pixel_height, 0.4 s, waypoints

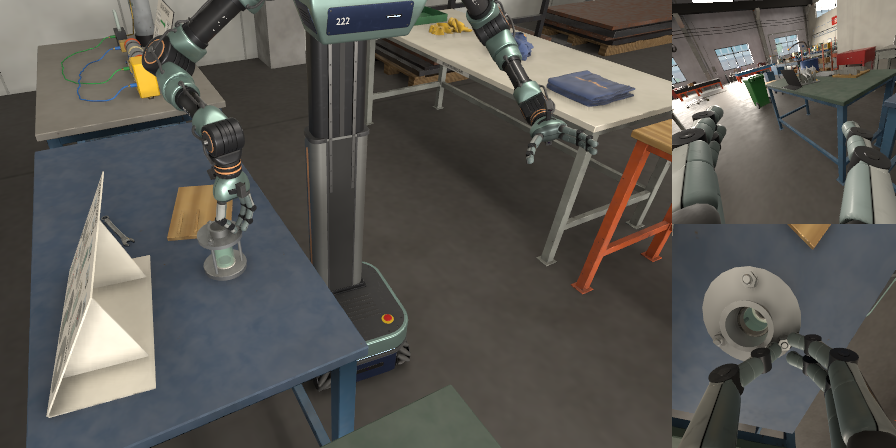R -238 681 900, 0 100 0, 66 0 75, 5, tips 0 -11 146, 12 12 147, -12 10 146. L 563 561 1045, -5 7 -100, -96 28 7, 126, tips 0 75 145, 12 -74 147, -12 -74 147. Base. Camera 808, 0 60 80, 100 0 0

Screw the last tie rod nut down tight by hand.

R237221137500459500495t500504498i500493497m500500500 L560152248 B500500500
